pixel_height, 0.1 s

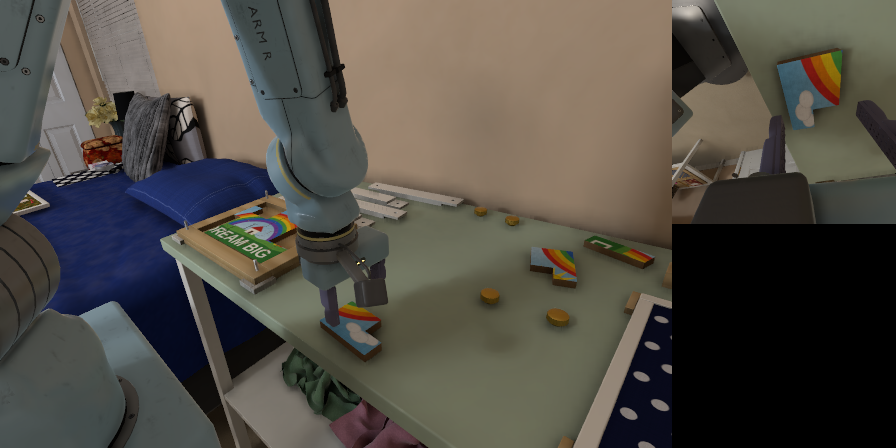R -28 289 364, 0 100 0, 78 0 63, 67. Base. Camera 341, -4 42 91, 100 10 0

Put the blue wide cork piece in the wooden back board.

R335313049 B500500500
